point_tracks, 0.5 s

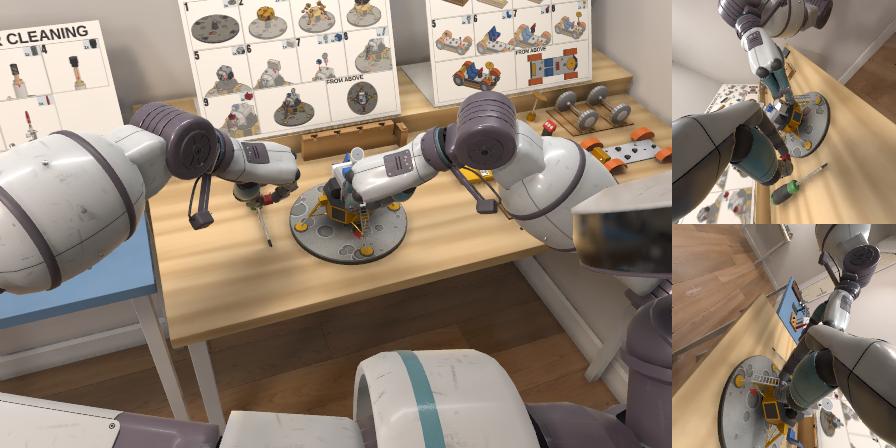R 46 -34 932, -23 29 93, -96 8 -27, 1, tips 22 42 153, 25 71 155, 9 55 79. L -114 -45 917, -12 34 93, -92 31 -23, 1, tips 22 -44 153, 24 -74 154, 9 -55 78. Camera 1523, 3 -72 -70
0: (385.0, 176.4, 0.820)
1: (368.3, 202.4, 0.934)
2: (356.4, 203.3, 0.929)
3: (0.022, 0.042, 0.153)
4: (0.025, 0.071, 0.155)
5: (0.009, 0.055, 0.079)
10: (266.1, 163.5, 0.805)
11: (259.9, 197.6, 0.915)
12: (271.7, 193.8, 0.920)
13: (0.022, -0.044, 0.153)
14: (0.024, -0.074, 0.154)
15: (0.009, -0.055, 0.078)

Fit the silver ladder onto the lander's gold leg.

0: (383.8, 178.3, 0.821)
1: (366.7, 203.7, 0.935)
2: (355.4, 204.8, 0.930)
3: (0.025, 0.058, 0.148)
4: (0.027, 0.054, 0.149)
10: (265.8, 163.6, 0.805)
11: (259.8, 197.6, 0.915)
12: (271.3, 194.0, 0.919)
13: (0.025, -0.064, 0.146)
14: (0.027, -0.054, 0.147)
15: (0.008, -0.055, 0.079)
